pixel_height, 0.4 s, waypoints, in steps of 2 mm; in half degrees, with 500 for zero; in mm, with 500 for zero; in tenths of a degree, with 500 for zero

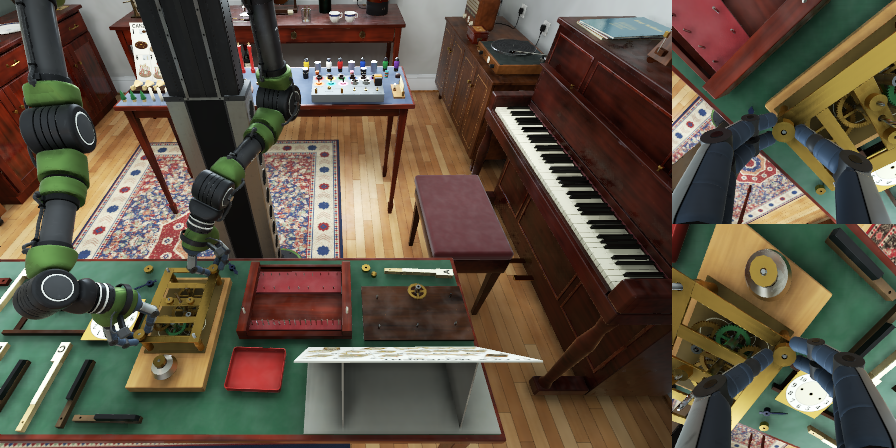R -459 748 397, 0 100 -1, -77 -1 -64, 18, tips 0 -20 145, 12 14 147, -12 17 147. L -335 748 586, 1 100 1, -69 1 -72, 18, tips 0 19 145, 12 -16 146, -12 -15 147. Base. Camera 1655, -1 71 71, 100 1 0

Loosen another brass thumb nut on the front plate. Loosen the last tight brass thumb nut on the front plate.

R138332454500614499502t500500500i500502500m500502500 L211266453499611501507t500503500i500497500m500496500 B500500500
